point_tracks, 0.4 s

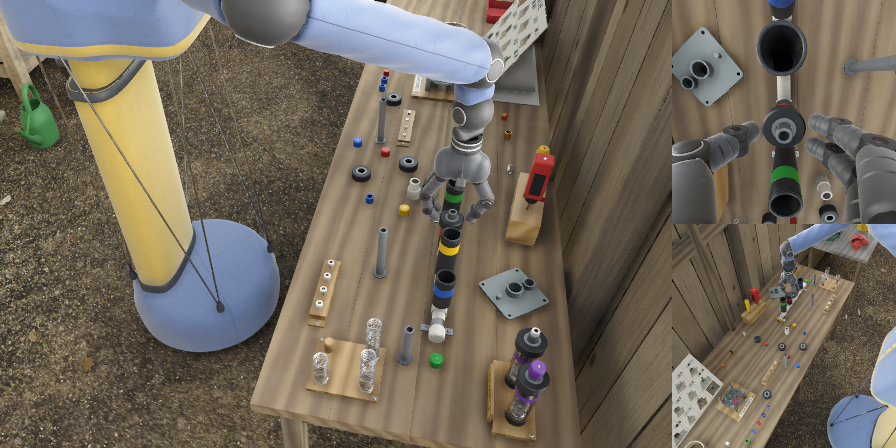R 258 -27 1259, 0 71 70, -96 -20 21, 54, tips 0 -39 177, 15 37 178, -15 37 178. Base. Camera 1019, 0 -71 -70
0: (460.2, 168.6, 1.175)
1: (468.9, 214.2, 1.252)
2: (435.3, 207.7, 1.267)
3: (0.000, -0.039, 0.177)
4: (0.015, 0.037, 0.178)
5: (-0.015, 0.037, 0.178)
base: (0.000, 0.000, 0.000)

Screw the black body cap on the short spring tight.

0: (460.9, 162.9, 1.166)
1: (466.2, 200.2, 1.263)
2: (439.6, 212.1, 1.237)
3: (0.000, -0.040, 0.177)
4: (0.015, 0.038, 0.179)
